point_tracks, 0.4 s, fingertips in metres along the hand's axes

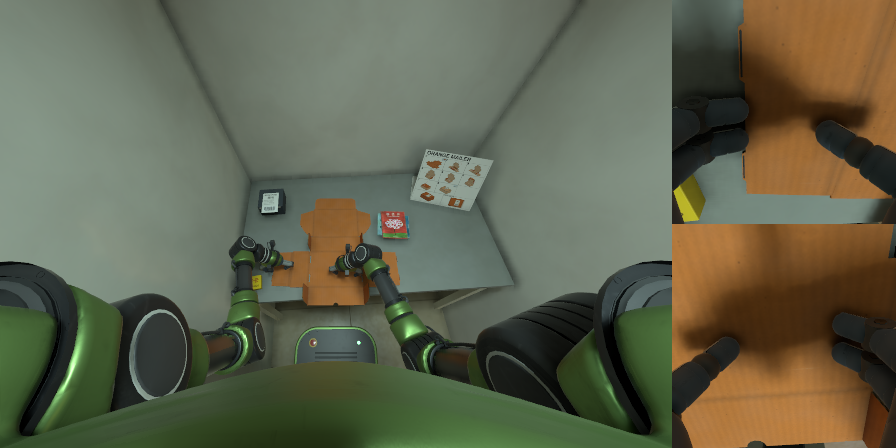R 42 211 975, 0 47 88, 100 -1 0, 66, tips 0 -41 141, 12 42 143, -12 42 142. L -250 199 997, 7 50 86, 100 -4 -5, 44, tips 0 30 129, 12 -31 131, -12 -31 131. Base. Head 0 60. Camera 1745, 0 -50 -87
0: (345.7, 262.9, 0.869)
1: (334.7, 271.6, 0.975)
2: (354.5, 271.5, 0.975)
3 thumb: (0.000, -0.041, 0.141)
4 index: (0.012, 0.042, 0.143)
5 middle: (-0.012, 0.042, 0.142)
10: (270.2, 257.9, 0.893)
11: (285.8, 267.6, 0.995)
12: (271.7, 268.0, 0.999)
13 thumb: (0.000, 0.030, 0.129)
14 index: (0.012, -0.031, 0.131)
15 middle: (-0.012, -0.031, 0.131)
base: (0.000, 0.000, 0.000)
head: (-0.001, 1.047)

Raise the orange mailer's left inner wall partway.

0: (345.9, 264.2, 0.877)
1: (335.0, 272.7, 0.982)
2: (354.7, 272.6, 0.983)
3 thumb: (0.000, -0.043, 0.142)
4 index: (0.012, 0.040, 0.143)
5 middle: (-0.012, 0.040, 0.144)
10: (270.8, 257.8, 0.891)
11: (286.2, 267.5, 0.992)
12: (272.4, 267.9, 0.996)
13 thumb: (0.000, 0.030, 0.130)
14 index: (0.012, -0.028, 0.131)
15 middle: (-0.012, -0.029, 0.131)
